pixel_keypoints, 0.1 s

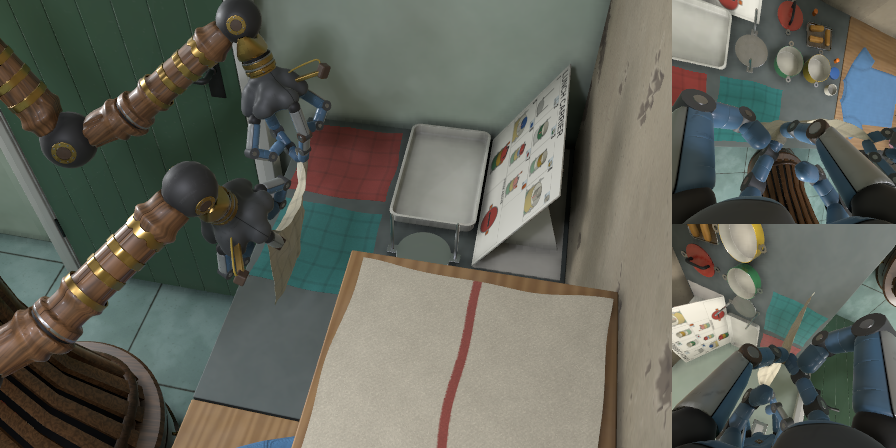R -123 20 1353, 32 25 91, -78 -48 40, 0, tips 0 -4 175, 34 0 132, 2 10 177, -34 0 132. L -69 -137 1470, 37 81 45, 57 18 -80, 0, tips 0 6 176, 34 0 132, -2 -10 177, -34 0 132. Base. Camera 2155, -6 -66 -75

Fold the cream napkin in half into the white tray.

R403485501436518500427512500t500506497i500500500m498488493r500500500 L439315501468397500460394503t500493496i500500500m502510494r500500501
